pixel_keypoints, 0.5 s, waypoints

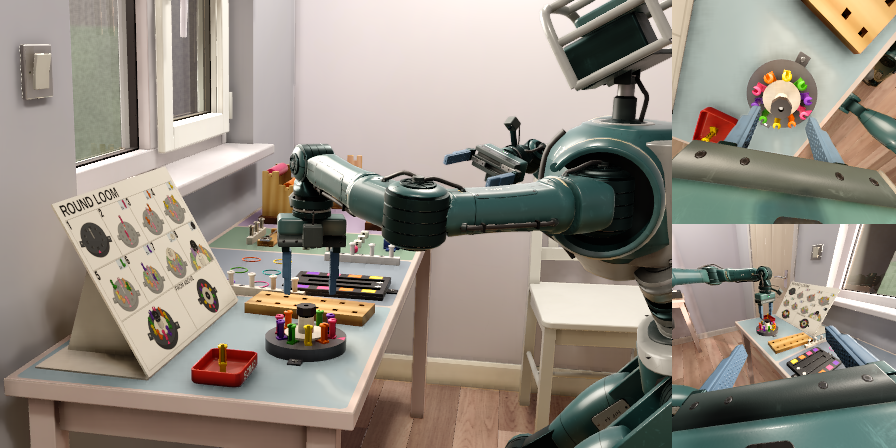R 280 -112 1850, -76 19 -63, -64 -43 64, 110. L -44 105 1481, -3 98 21, 100 1 10, 64. Base. Camera 1259, 2 -98 -21

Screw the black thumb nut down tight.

L516470481521576498465559480 B500500500
